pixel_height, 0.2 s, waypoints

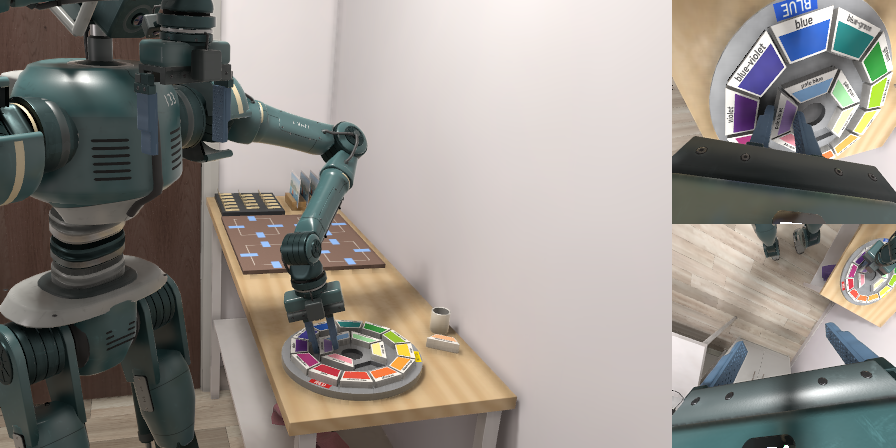R -179 180 846, 0 100 0, 57 0 82, 110. L 23 648 1185, 28 96 1, 96 -28 4, 28. Base. Camera 683, 2 32 95, 100 -7 0

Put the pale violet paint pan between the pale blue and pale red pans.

R186137503 L324344033500500500495 B500500500
